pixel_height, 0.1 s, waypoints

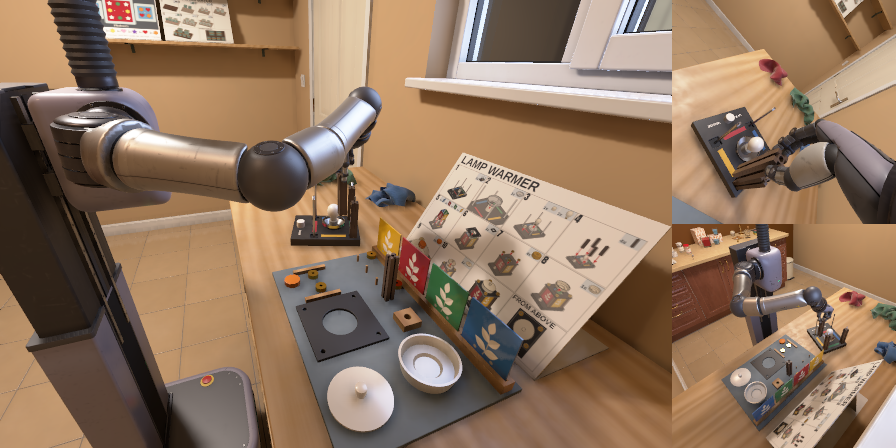R 22 249 729, 1 100 1, -24 0 97, 15, tips 13 26 104, 20 53 105, 5 54 105, -9 35 48. Base. Camera 458, 1 47 88, 100 -2 0

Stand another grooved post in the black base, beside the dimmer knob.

R322149252502517499486t501514496i499493498m499493497r500501499 B500500500
